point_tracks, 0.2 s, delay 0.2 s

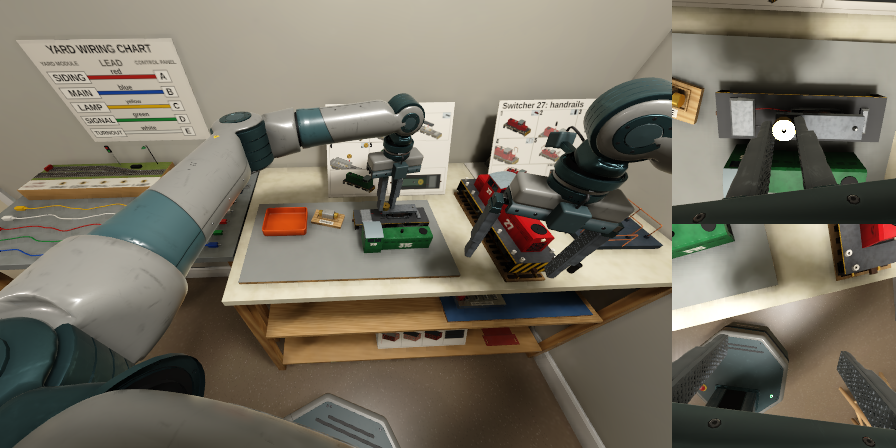R 325 65 451, 0 69 73, 94 24 -23, 128. L 146 -57 708, 0 69 73, 97 -16 15, 25. Camera 566, 0 -68 -73
0: (550.3, 211.4, 0.364)
1: (466.5, 247.3, 0.468)
2: (554.3, 269.0, 0.434)
10: (391.9, 168.9, 0.621)
11: (392.0, 202.5, 0.712)
12: (377.7, 204.8, 0.705)

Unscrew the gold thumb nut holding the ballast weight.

0: (550.4, 211.0, 0.364)
1: (466.6, 246.9, 0.468)
2: (554.4, 268.7, 0.434)
10: (392.0, 168.9, 0.621)
11: (385.6, 201.3, 0.715)
12: (384.3, 205.7, 0.702)
